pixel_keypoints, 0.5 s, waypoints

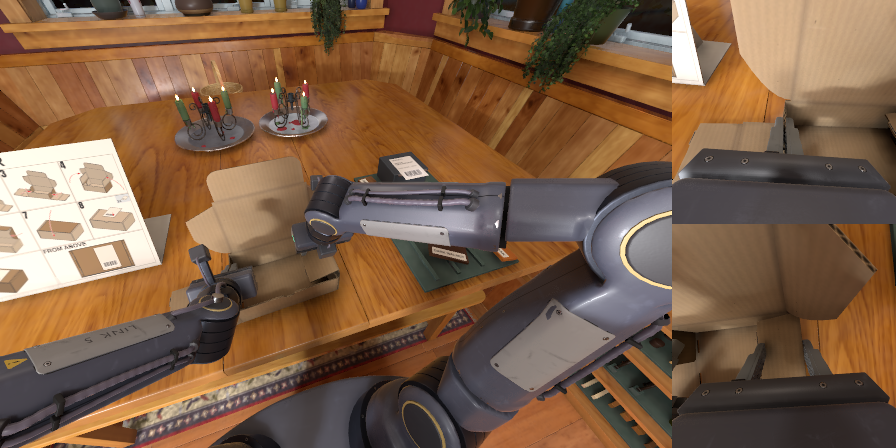R -44 53 575, -18 36 92, 94 -21 26, 52. L -233 103 558, -26 -18 95, 95 -23 22, 2. Base. Head -17 46. Camera 1299, 0 -70 -72

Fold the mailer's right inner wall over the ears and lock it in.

R490519498471536511489529498 L387602506400565503392567506 B500500500 E501500
